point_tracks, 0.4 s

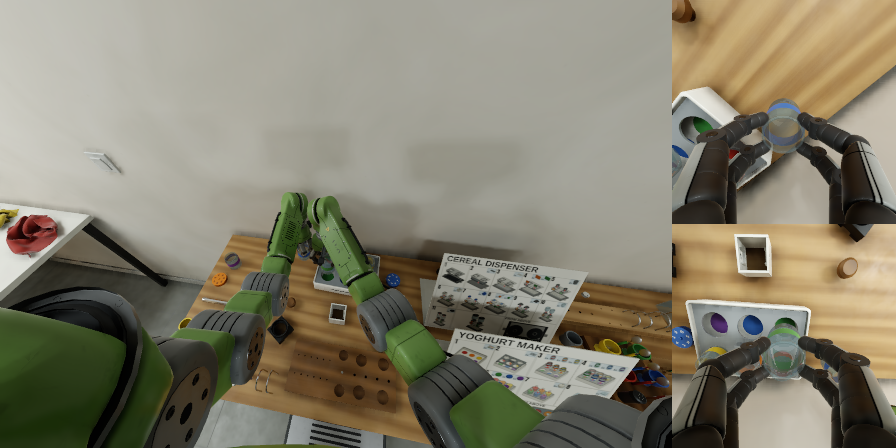R -31 127 809, 0 64 77, -99 -8 7, 29, tips 19 -22 146, 18 24 147, -18 23 147, -18 -24 147. L -136 95 930, 0 63 77, -57 -63 52, 31, tips 19 22 146, 18 -25 147, -18 -23 146, -18 22 146. Base. Camera 878, 0 -64 -77
0: (325.2, 238.7, 0.717)
1: (333.3, 258.8, 0.807)
2: (319.7, 257.6, 0.811)
3: (0.019, -0.022, 0.146)
4: (0.018, 0.024, 0.147)
5: (-0.018, 0.023, 0.147)
6: (-0.018, -0.024, 0.147)
10: (298.6, 228.2, 0.837)
11: (299.3, 241.8, 0.944)
12: (305.4, 250.2, 0.917)
13: (0.019, 0.022, 0.146)
14: (0.018, -0.025, 0.147)
15: (-0.018, -0.023, 0.146)
16: (-0.018, 0.022, 0.146)
base: (0.000, 0.000, 0.000)

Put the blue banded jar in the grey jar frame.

0: (324.9, 238.4, 0.717)
1: (330.7, 258.2, 0.809)
2: (321.3, 257.3, 0.811)
3: (0.019, -0.012, 0.143)
4: (0.018, 0.006, 0.141)
5: (-0.018, 0.006, 0.141)
6: (-0.018, -0.005, 0.141)
10: (290.0, 218.0, 0.798)
11: (292.3, 235.0, 0.900)
12: (297.0, 240.7, 0.881)
13: (0.018, 0.006, 0.140)
14: (0.018, 0.001, 0.137)
15: (-0.018, 0.000, 0.137)
16: (-0.018, -0.001, 0.137)
